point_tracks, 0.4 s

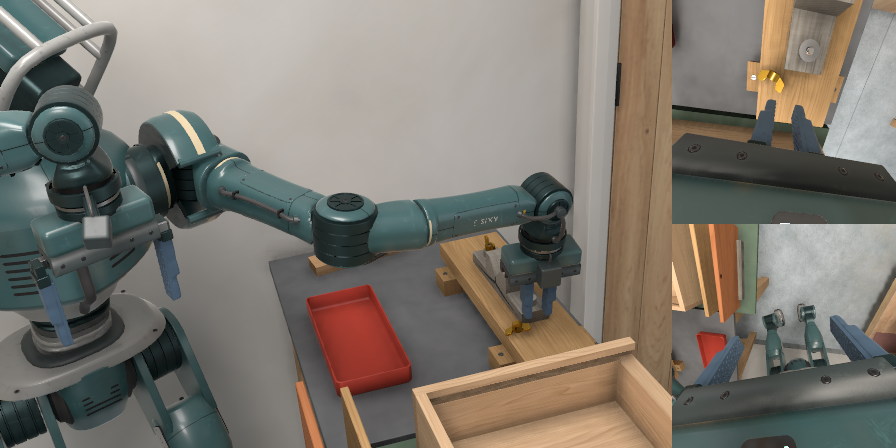R -228 89 853, 11 88 47, -82 35 -46, 110. L 318 133 1282, 9 81 58, 98 -17 8, 22. Base. Camera 882, -11 -88 -47
0: (89.8, 207.1, 0.797)
1: (174.5, 284.1, 0.883)
2: (58.4, 333.0, 0.824)
10: (540.3, 246.5, 1.212)
11: (548.6, 304.3, 1.283)
12: (523.3, 309.0, 1.280)
base: (0.000, 0.000, 0.000)

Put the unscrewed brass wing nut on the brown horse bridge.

0: (89.9, 207.1, 0.797)
1: (174.6, 284.2, 0.883)
2: (58.4, 333.0, 0.824)
10: (527.0, 277.4, 1.197)
11: (545.3, 309.3, 1.296)
12: (497.3, 311.7, 1.304)
